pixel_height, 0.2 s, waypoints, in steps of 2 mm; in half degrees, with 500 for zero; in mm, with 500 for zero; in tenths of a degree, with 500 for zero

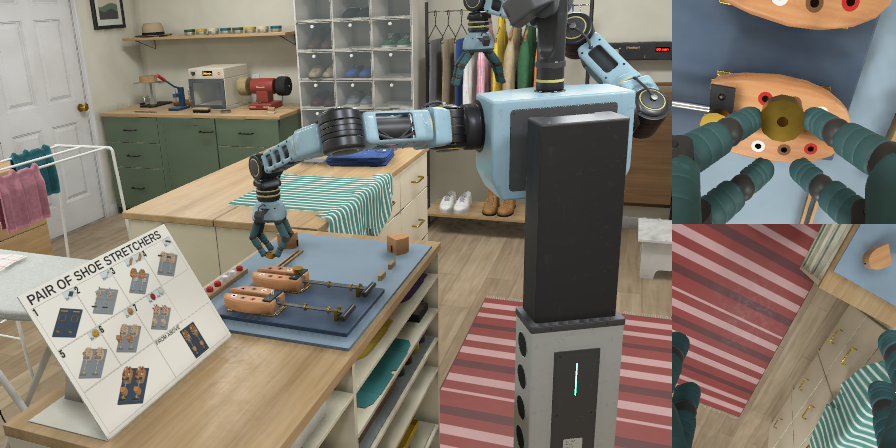R 397 230 1985, 0 100 0, -100 0 -8, 112, tips 19 -66 131, 19 66 131, -19 66 131, -19 -66 131. L -194 592 1641, -1 100 0, -97 -1 24, 23, tips 19 18 132, 19 -20 131, -19 -14 129, -19 12 130. Base. Camera 1605, -2 31 95, 100 5 0

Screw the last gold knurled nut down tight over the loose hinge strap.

R477079687500500500500 L265263502501339500485t500498499i500504499m500498501r500504501 B500501501
